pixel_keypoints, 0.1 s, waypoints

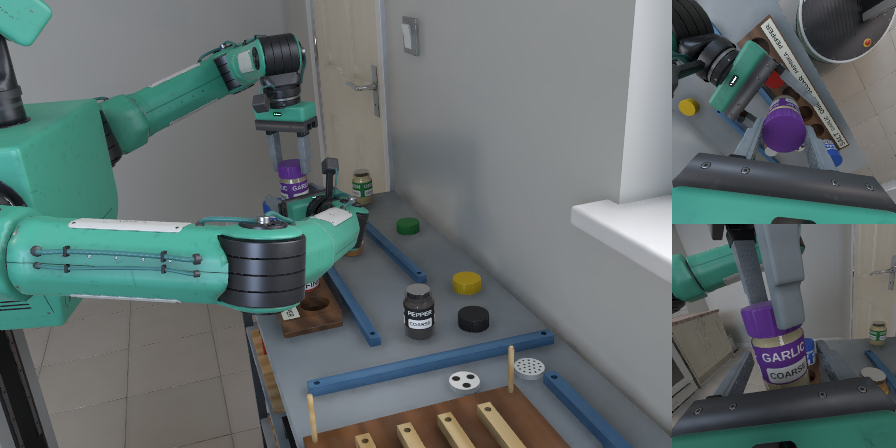R -87 -58 1307, -49 -29 82, 87 -26 43, 85. L -85 -112 1270, 10 92 39, -86 -12 50, 52. Base. Camera 639, -9 -92 -38

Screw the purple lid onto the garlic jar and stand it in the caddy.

R484480500439462506471449494 L447319501442409499469414503 B500500500
